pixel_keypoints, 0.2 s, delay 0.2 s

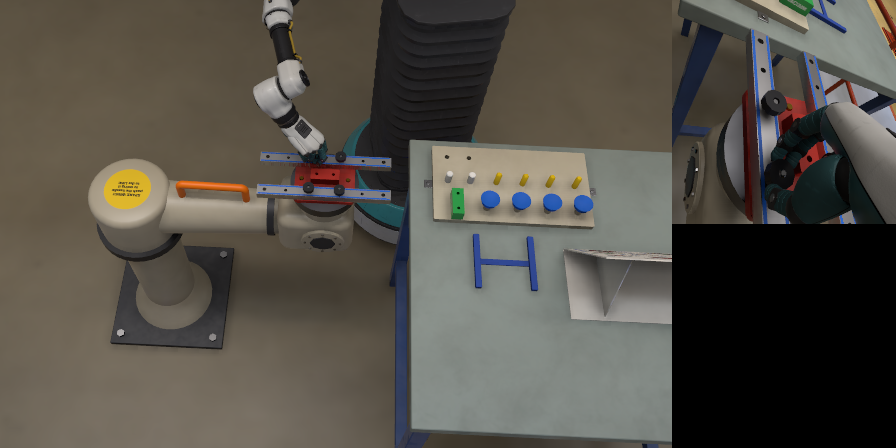R -68 -185 1928, -3 47 88, 85 48 -23, 22, tips 14 30 124, 23 65 125, 6 67 125, -9 40 60, -21 40 54. Base. Camera 2524, 2 -47 -88

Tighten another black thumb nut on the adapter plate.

R474354501472388501476400500t502505499i500498499m500497499r499501497l500501497 B500500500
